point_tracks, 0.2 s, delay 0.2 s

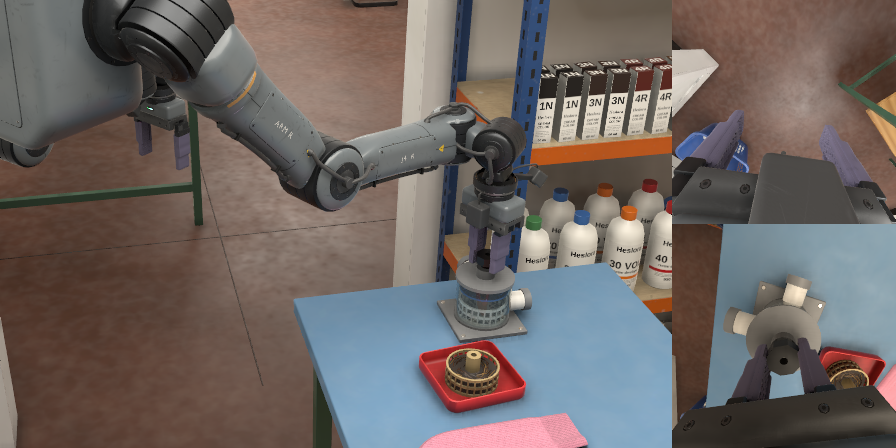R 249 58 1668, -2 87 49, 66 38 -65, 34. L -344 -137 2019, -2 87 49, 79 31 -52, 94. Base. Camera 975, 2 -87 -49
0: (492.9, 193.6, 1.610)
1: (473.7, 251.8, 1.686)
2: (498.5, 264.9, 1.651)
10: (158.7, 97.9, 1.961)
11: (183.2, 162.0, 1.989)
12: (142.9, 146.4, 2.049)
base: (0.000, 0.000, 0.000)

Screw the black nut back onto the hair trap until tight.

0: (493.2, 193.4, 1.611)
1: (470.8, 250.2, 1.690)
2: (502.2, 266.1, 1.648)
10: (158.9, 97.6, 1.961)
11: (183.4, 161.7, 1.989)
12: (143.1, 146.2, 2.049)
